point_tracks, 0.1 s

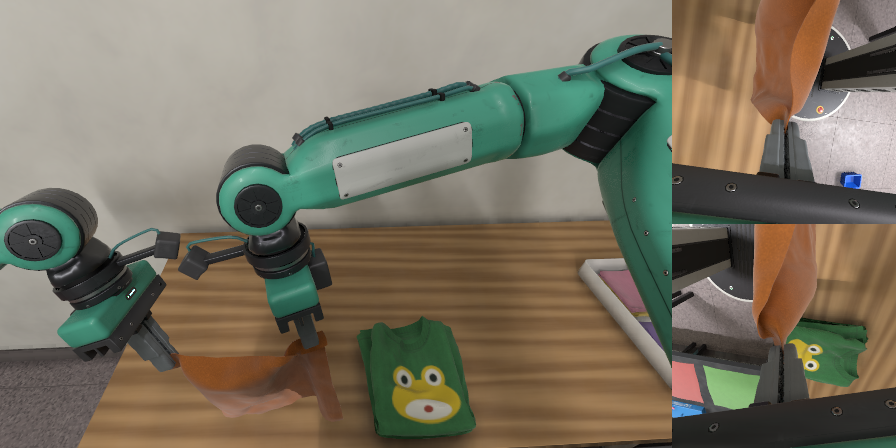R -35 142 411, 18 84 51, -28 -45 85, 2. L -225 176 421, 33 83 45, 3 46 -89, 2. Base. Head -3 40. Camera 1441, 0 -76 -65
0: (282.4, 260.1, 0.350)
1: (309.2, 340.0, 0.401)
2: (305.7, 327.2, 0.420)
10: (104.7, 289.7, 0.367)
11: (160.6, 364.0, 0.411)
12: (168.0, 350.1, 0.431)
base: (0.000, 0.000, 0.000)
head: (-0.050, 0.701)

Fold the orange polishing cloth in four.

0: (281.3, 276.1, 0.348)
1: (304.9, 357.7, 0.395)
2: (302.7, 345.3, 0.412)
10: (94.3, 292.5, 0.353)
11: (144.9, 373.3, 0.395)
12: (153.3, 359.0, 0.414)
head: (-0.052, 0.701)
